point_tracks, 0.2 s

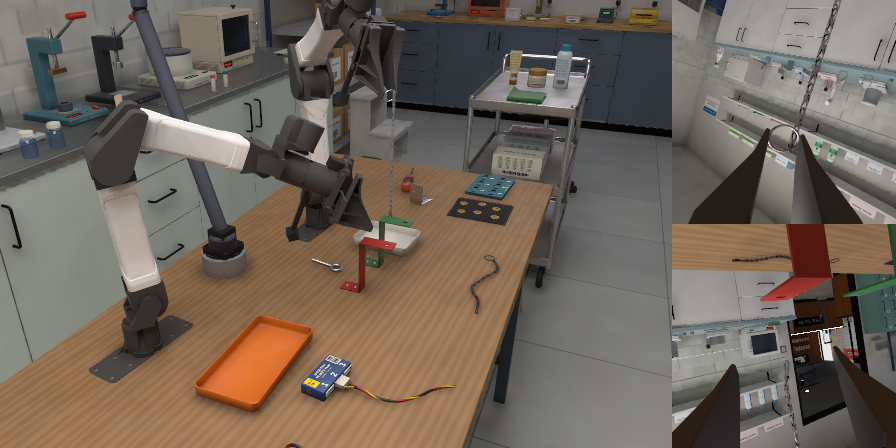R 54 -9 1159, 90 33 28, -13 -40 91, 75. L 92 -237 1066, 38 68 -62, 89 -8 45, 23. Camera 677, -1 -90 -43
0: (306.4, 197.5, 1.126)
1: (366.7, 228.3, 1.116)
2: (358.3, 209.2, 1.202)
10: (359.1, 57.9, 1.141)
11: (396.1, 92.0, 1.076)
12: (375.6, 91.5, 1.056)

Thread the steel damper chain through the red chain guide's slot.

0: (306.4, 197.5, 1.126)
1: (366.7, 228.2, 1.116)
2: (358.3, 209.2, 1.202)
10: (359.2, 58.0, 1.141)
11: (393.8, 91.9, 1.074)
12: (378.0, 91.6, 1.059)
